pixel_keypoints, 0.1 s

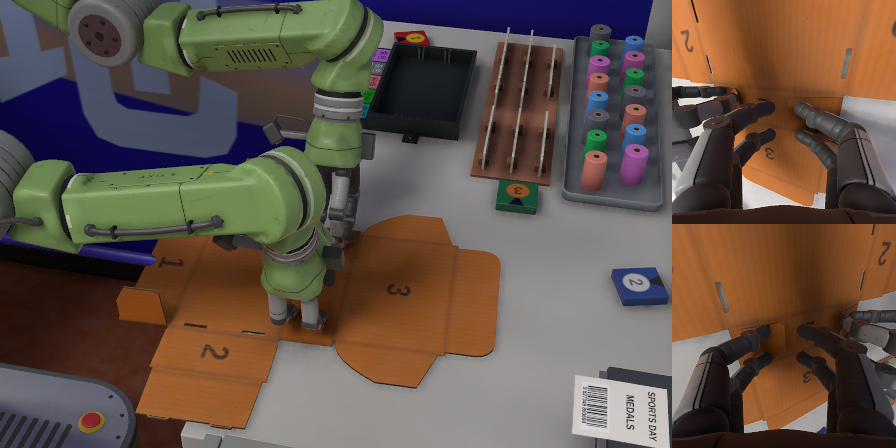R -32 83 1119, 10 44 89, 21 -89 42, 28, tips 18 -22 146, 18 23 146, -18 23 147, -18 -22 147. L -10 13 1190, -8 95 29, 21 -27 94, 21, tips 18 19 145, 18 -18 145, -18 -17 145, -18 22 145. Base. Camera 805, -1 -77 -63

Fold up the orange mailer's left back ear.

R458546504467638503477577505t499496501i500500500m500500500r500498501 L499381503495513504487528497t500504502i500494502m500494502r500501502 B500500500
